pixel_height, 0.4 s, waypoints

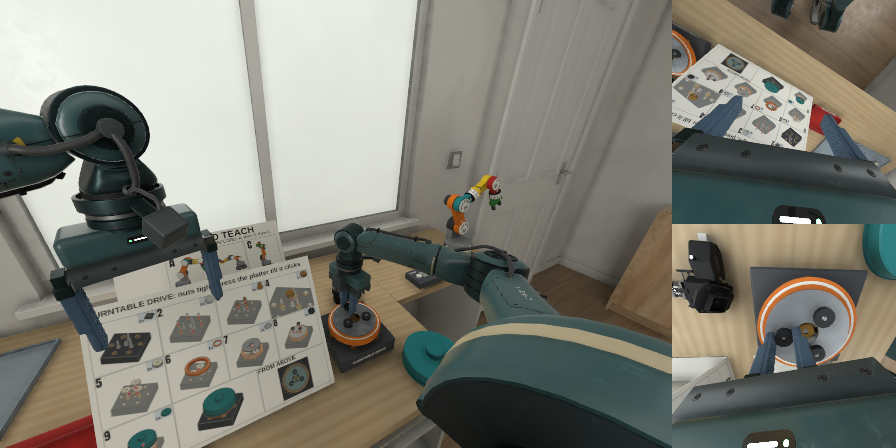R 34 480 531, 0 100 0, 66 0 -75, 24. L -210 218 234, 0 100 0, -74 0 -68, 110. Base. Camera 574, 0 40 92, 100 0 0

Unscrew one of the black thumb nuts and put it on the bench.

R348305093500390500495 L164308356 B500500500
